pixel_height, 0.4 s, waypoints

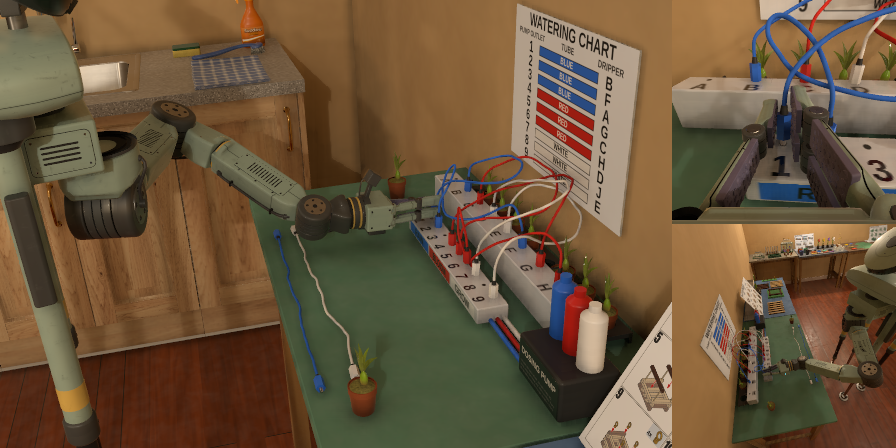R 151 657 1418, 96 6 26, 27 0 -96, 11. Base. Camera 720, -3 44 90, 100 6 0

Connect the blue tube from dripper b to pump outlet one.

R426205060500500501489 B500500500
